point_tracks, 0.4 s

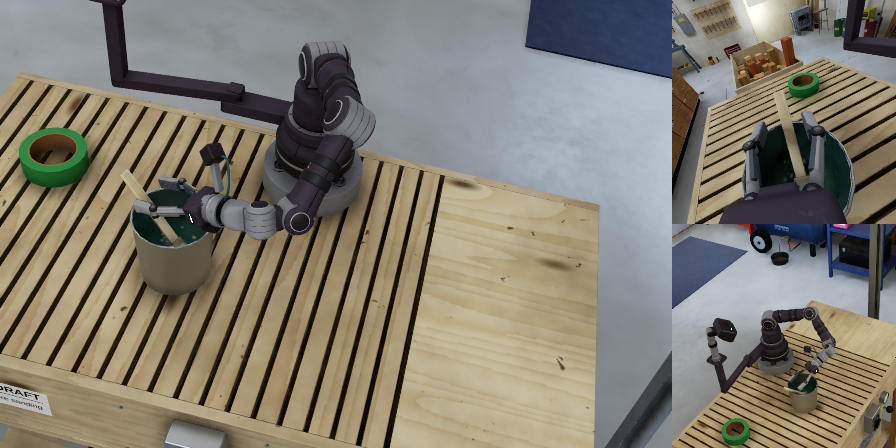R -259 -42 1238, -84 -20 50, 51 -60 61, 46. Camera 1956, 10 -67 -73
0: (219.6, 209.6, 1.178)
1: (140.4, 207.3, 1.218)
2: (169.5, 180.7, 1.259)

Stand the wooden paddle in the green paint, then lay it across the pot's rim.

0: (204.8, 204.7, 1.192)
1: (127.0, 204.6, 1.233)
2: (155.5, 177.9, 1.273)
